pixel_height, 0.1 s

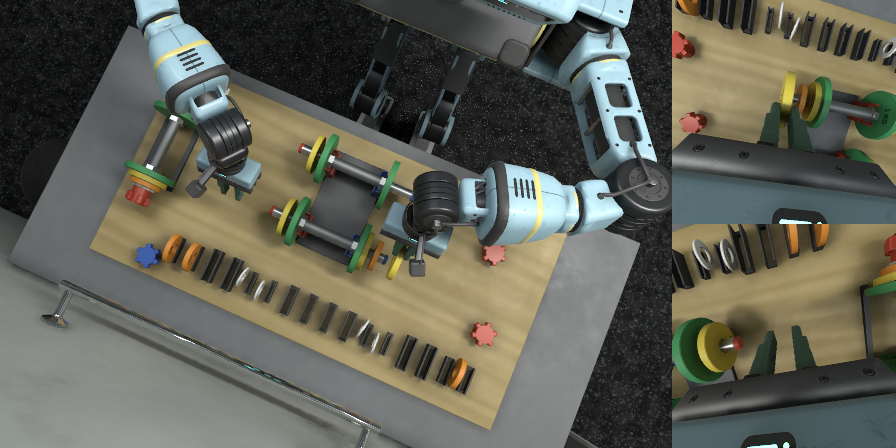R -220 1028 189, -13 95 -29, -91 0 41, 22. L 119 968 63, -13 94 -31, -91 0 41, 12. Base. Camera 1160, -1 99 12, 100 1 0

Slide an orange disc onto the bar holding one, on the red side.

R212204127501500500500 L415227194499500501488 B500500500
